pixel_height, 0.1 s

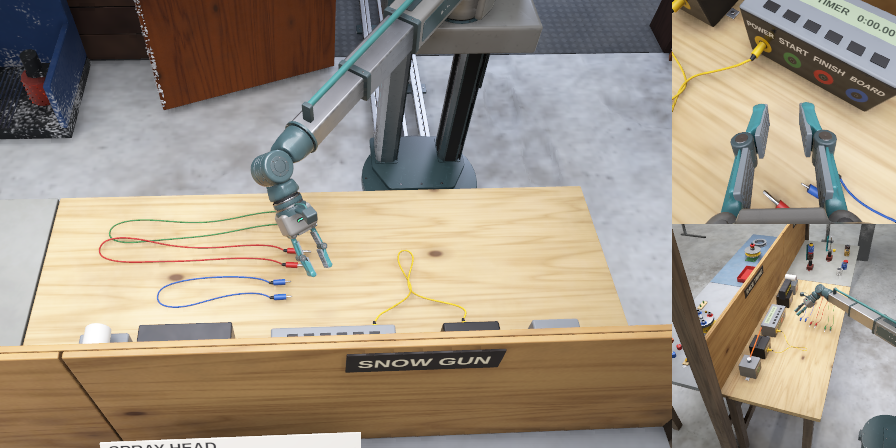R -14 1183 753, 43 67 -61, -80 -3 -59, 29. Base. Camera 1328, 2 81 59, 100 -2 0

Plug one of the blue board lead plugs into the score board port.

R296260144501476500500 B500500500
